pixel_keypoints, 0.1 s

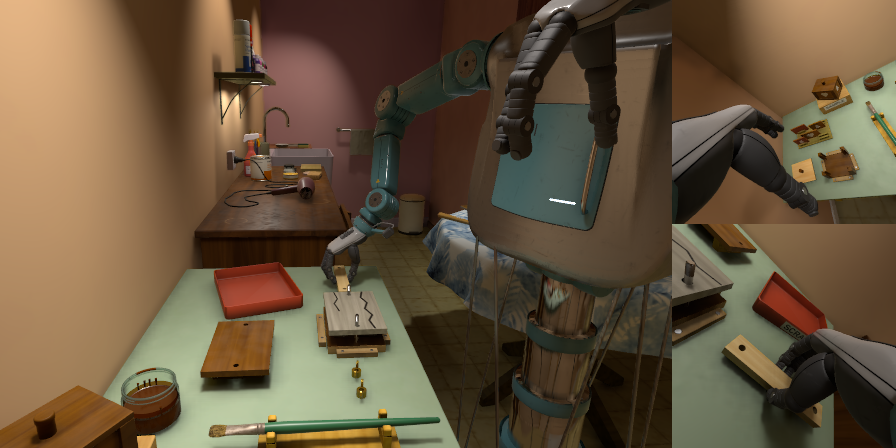R 15 142 1143, -1 96 27, -100 1 -9, 25, tips 15 26 124, 24 66 125, 6 66 125. L 179 -69 342, -1 96 28, 88 -12 45, 96, tips 15 12 123, 21 -106 124, 4 -106 125. Base. Camera 1279, 1 -96 -28

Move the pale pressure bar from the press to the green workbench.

R505521502511585501499585503t501515496i499493498m500492498 L749126501
